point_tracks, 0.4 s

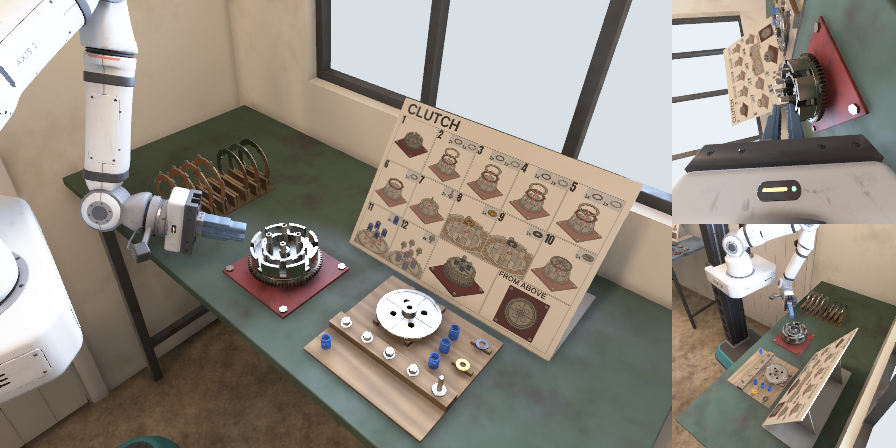R -172 14 907, 97 19 17, -26 76 60, 8. Camera 672, 1 -78 -62
0: (168.1, 217.8, 0.887)
1: (238.7, 224.8, 0.899)
2: (236.5, 236.7, 0.916)

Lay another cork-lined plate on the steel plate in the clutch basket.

0: (160.4, 163.6, 0.864)
1: (225.8, 196.7, 0.874)
2: (218.9, 207.3, 0.903)
